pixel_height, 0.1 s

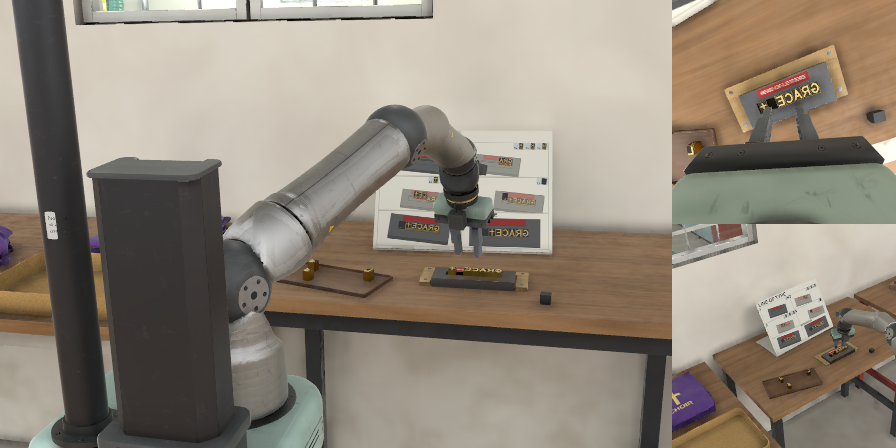R 260 527 1641, 16 95 28, 86 1 -50, 32. Base. Camera 608, -1 27 96, 100 3 0

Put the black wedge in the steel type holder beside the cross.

R481248088499530500500 B500500500
